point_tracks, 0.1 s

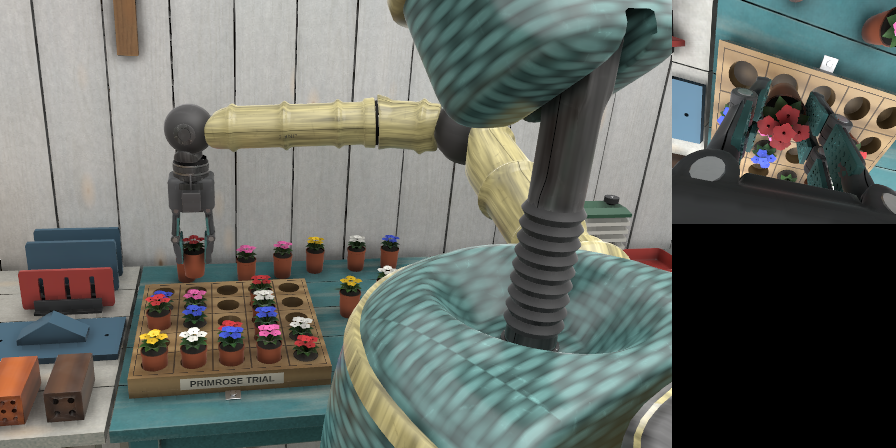R -267 48 1209, -5 93 37, 98 -2 19, 38. Base. Camera 1475, 5 -93 -37
0: (190.8, 187.9, 1.164)
1: (177.2, 248.9, 1.203)
2: (208.7, 247.9, 1.214)
base: (0.000, 0.000, 0.000)

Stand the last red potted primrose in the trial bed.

0: (191.6, 200.6, 1.174)
1: (178.7, 260.5, 1.214)
2: (208.8, 259.5, 1.224)
